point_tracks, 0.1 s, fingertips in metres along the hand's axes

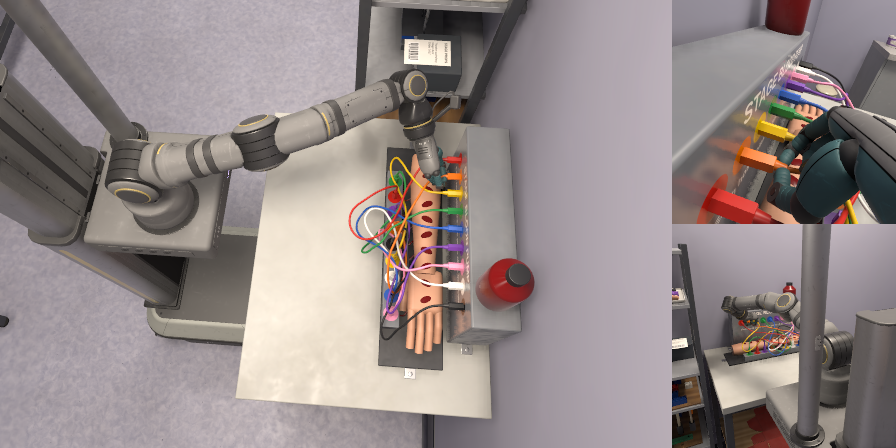R 235 -98 1027, 54 41 73, -17 91 -38, 0, tips 12 33 90, 16 46 92, 5 38 53. Base. Camera 1901, -1 -35 -94
0: (421.1, 148.4, 0.939)
1: (444.2, 173.5, 1.031)
2: (443.5, 181.6, 1.024)
3 thumb: (0.012, 0.033, 0.090)
4 index: (0.016, 0.046, 0.092)
5 middle: (0.005, 0.038, 0.053)
base: (0.000, 0.000, 0.000)

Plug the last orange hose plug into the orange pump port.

0: (421.2, 148.1, 0.939)
1: (444.3, 173.1, 1.031)
2: (443.6, 181.2, 1.023)
3 thumb: (0.014, 0.027, 0.090)
4 index: (0.015, 0.051, 0.092)
5 middle: (0.005, 0.037, 0.058)
